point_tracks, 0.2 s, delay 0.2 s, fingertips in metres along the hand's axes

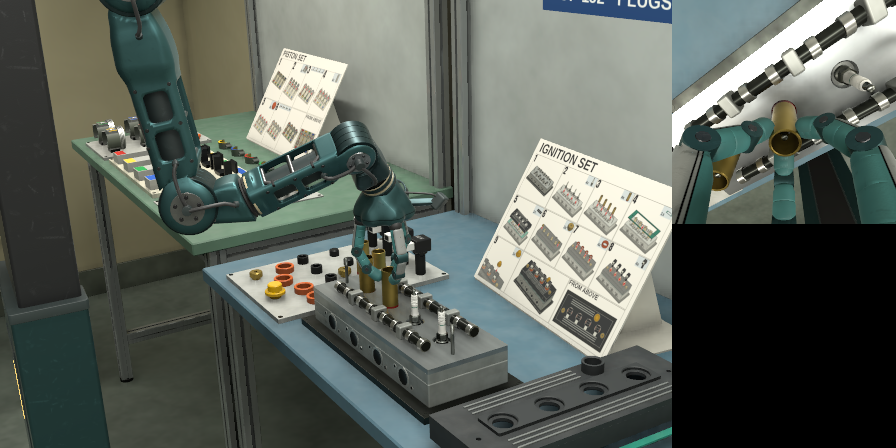R 87 80 1565, 9 95 31, -59 30 -75, 20, tips 0 -18 151, 17 10 152, -15 9 152. Base. Camera 715, -6 -94 -33
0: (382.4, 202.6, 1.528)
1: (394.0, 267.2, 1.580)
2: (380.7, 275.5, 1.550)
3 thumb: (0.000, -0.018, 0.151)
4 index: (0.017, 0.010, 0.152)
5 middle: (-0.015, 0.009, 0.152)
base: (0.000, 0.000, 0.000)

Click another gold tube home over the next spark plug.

0: (382.4, 207.4, 1.530)
1: (391.6, 273.3, 1.577)
2: (383.4, 278.5, 1.558)
3 thumb: (0.000, 0.001, 0.141)
4 index: (-0.008, -0.005, 0.136)
5 middle: (0.009, -0.005, 0.136)
